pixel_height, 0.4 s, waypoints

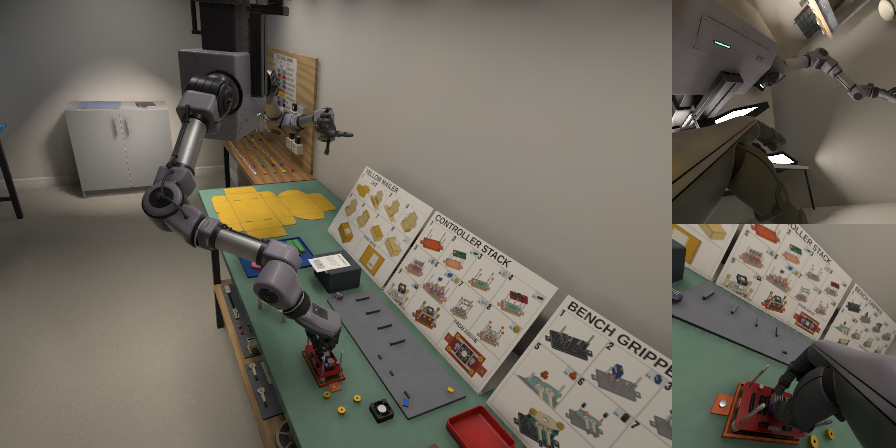R 20 670 703, 6 100 0, 99 -6 10, 0, tips 14 36 124, 21 56 125, 5 45 63, -12 43 55, -28 41 51. L 32 311 1386, 64 -18 -75, 74 39 54, 96, tips 15 12 123, 26 -105 124, 5 -106 125, -16 -106 122, -40 -102 103. Base. Camera 727, 3 44 90, 100 -7 0

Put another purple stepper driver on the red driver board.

R322348047500500500500t506524490i498477489m500500500r500499501l500500500 L338129416t500500500i500500500m500500500 B500500500
